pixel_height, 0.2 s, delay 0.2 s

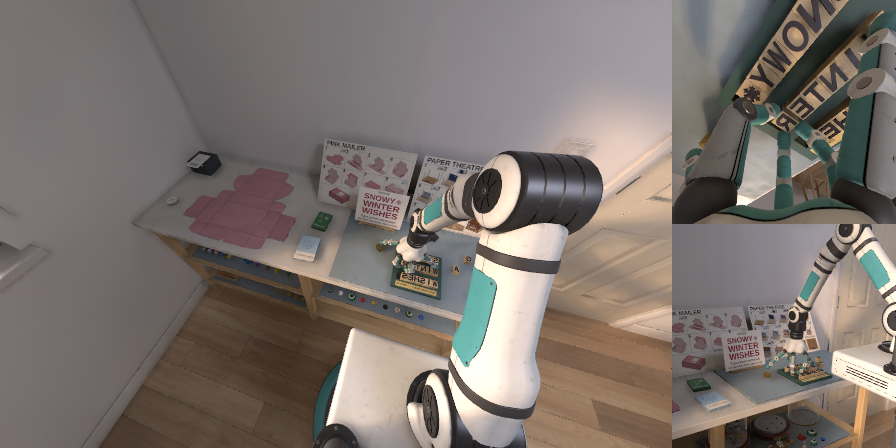R 271 787 429, 0 100 0, -51 0 -86, 27, tips 0 -21 147, 111 -36 131, 13 18 147, -12 17 147, -113 -37 129. Base. Camera 828, 0 78 62, 100 0 0

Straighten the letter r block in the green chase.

R404262040500500500483t500506496i496502504m496494496r503497498l506502505
